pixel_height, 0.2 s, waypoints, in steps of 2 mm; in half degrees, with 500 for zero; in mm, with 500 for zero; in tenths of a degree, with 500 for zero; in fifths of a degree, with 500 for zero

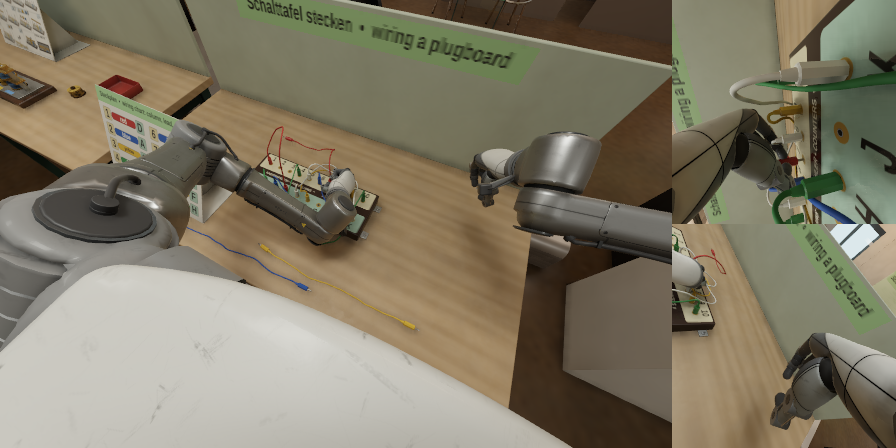R 335 471 370, 19 98 1, -6 0 100, 12, tips 16 31 122, 18 71 123, 7 47 80, -11 43 71. L -21 634 539, -54 54 65, -74 7 -67, 0, tips 18 -39 122, 19 -61 123, 7 -49 67, -11 -47 60. Base. Head 27 59. Camera 1499, 0 86 51, 100 0 0

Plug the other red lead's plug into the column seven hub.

R477191514500500500499t500500500i500500500m499500500r500500500 L329181431500500500501t502478491i504520488m500501501r500501500 E500500
